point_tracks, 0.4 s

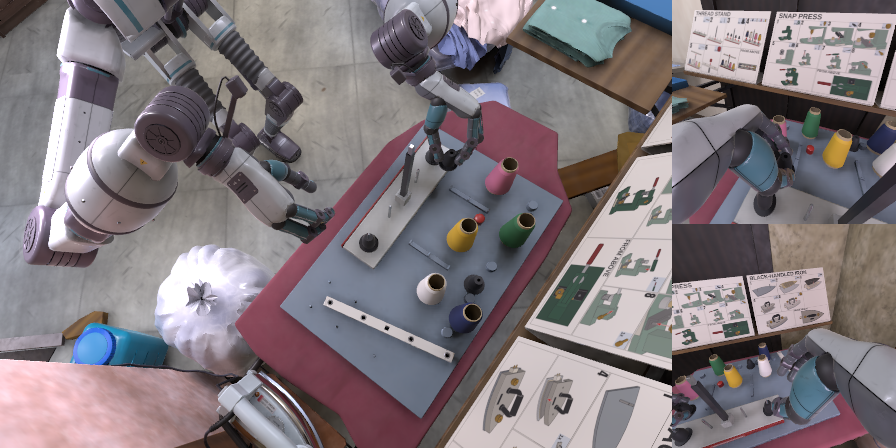R -37 -39 740, 59 6 80, 38 86 -34, 38, tips 22 29 153, 34 87 155, 9 88 155. L 240 -148 916, 4 82 57, -99 -4 13, 19, tips 21 -37 153, 34 -76 155, 9 -77 154. Base. Camera 1736, -8 -34 -94
0: (261.5, 191.9, 0.644)
1: (307.0, 186.0, 0.750)
2: (319.3, 214.9, 0.731)
3: (0.022, 0.029, 0.153)
4: (0.034, 0.087, 0.155)
5: (0.009, 0.088, 0.155)
10: (455.8, 96.3, 0.848)
11: (439.7, 152.5, 0.918)
12: (458.9, 152.9, 0.913)
13: (0.021, -0.037, 0.153)
14: (0.034, -0.076, 0.155)
15: (0.009, -0.077, 0.154)
base: (0.000, 0.000, 0.000)

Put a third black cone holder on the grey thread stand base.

0: (261.5, 191.9, 0.644)
1: (307.0, 186.0, 0.750)
2: (319.3, 214.8, 0.731)
10: (435.1, 97.5, 0.815)
11: (417.0, 153.1, 0.891)
12: (428.5, 155.7, 0.886)
13: (0.022, -0.050, 0.150)
14: (0.033, -0.069, 0.153)
15: (0.009, -0.073, 0.152)
